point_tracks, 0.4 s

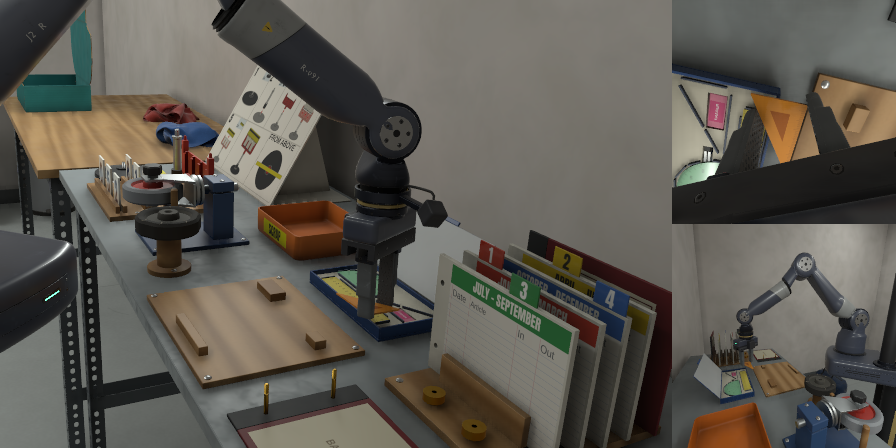R 51 101 922, -4 97 26, -53 20 -83, 41. Base. Camera 426, 5 -95 -31
0: (380.5, 210.9, 0.891)
1: (386.2, 294.9, 0.947)
2: (363.2, 308.5, 0.897)
base: (0.000, 0.000, 0.000)

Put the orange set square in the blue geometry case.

0: (418.8, 211.7, 0.940)
1: (423.2, 293.4, 0.990)
2: (404.1, 304.6, 0.942)
